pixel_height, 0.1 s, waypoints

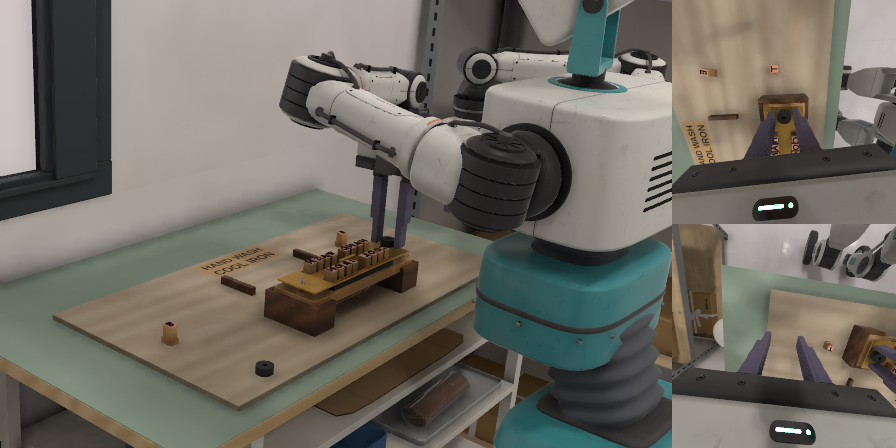R 272 500 1631, 0 100 0, -60 0 -80, 48. L 132 523 1476, 1 100 0, 86 0 -52, 33. Base. Camera 615, 3 32 95, 100 -8 0

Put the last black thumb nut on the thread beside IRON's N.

R458202116500501500500 L388232100 B500500500
